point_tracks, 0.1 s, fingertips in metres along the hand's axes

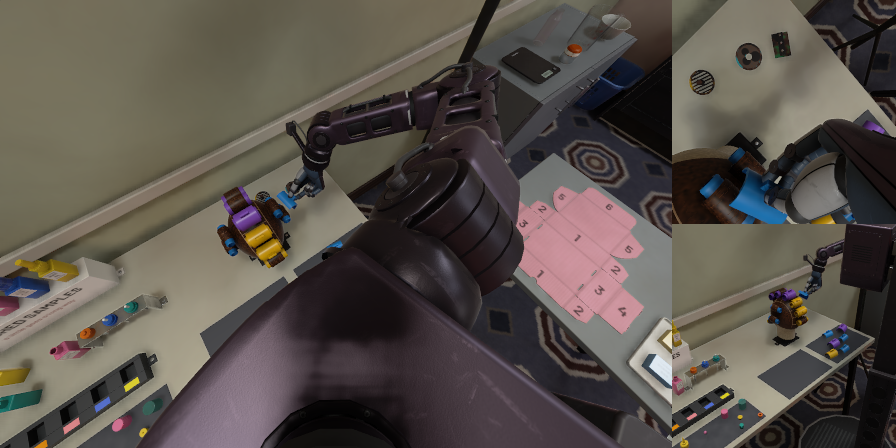R -113 -77 644, -66 70 26, 38 2 93, 0, tips 13 31 104, 23 42 105, 6 45 105, -9 36 47, -18 35 43. Base. Head -51 66. Camera 1549, 0 -41 -91
0: (321.9, 159.4, 0.613)
1: (290.7, 193.6, 0.635)
2: (294.7, 194.6, 0.653)
3 thumb: (0.013, 0.031, 0.104)
4 index: (0.023, 0.042, 0.105)
5 middle: (0.006, 0.045, 0.105)
6 ring: (-0.009, 0.036, 0.047)
7 little: (-0.018, 0.035, 0.043)
base: (0.000, 0.000, 0.000)
head: (-0.891, 1.152)

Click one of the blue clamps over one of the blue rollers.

0: (316.6, 160.1, 0.614)
1: (283.5, 192.5, 0.633)
2: (287.9, 194.0, 0.651)
3 thumb: (0.017, 0.051, 0.096)
4 index: (0.017, 0.032, 0.100)
5 middle: (0.005, 0.037, 0.101)
head: (-0.888, 1.150)
